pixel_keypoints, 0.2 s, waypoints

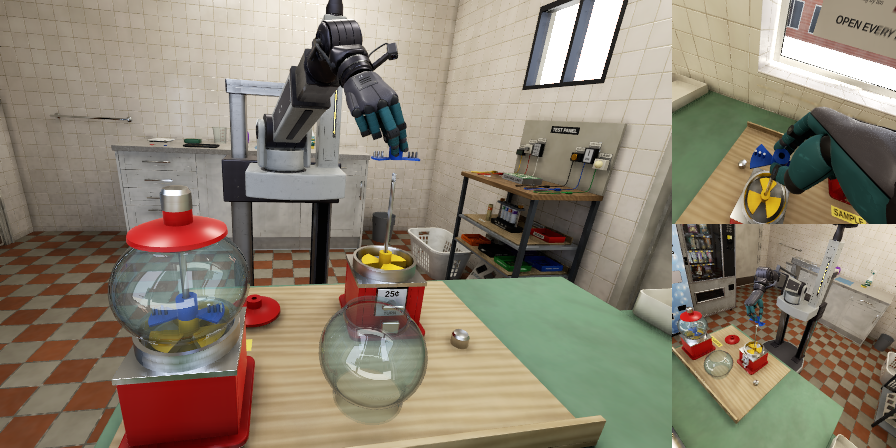R 105 -136 568, 36 87 34, 12 32 -94, 16, tips 16 31 122, 24 61 122, 7 63 123, -8 29 64, -17 31 57. Base. Camera 401, 6 -95 -32

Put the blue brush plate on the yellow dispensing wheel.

R537288502557390493561392518t502515495i499494498m499493497r500500500l501500501
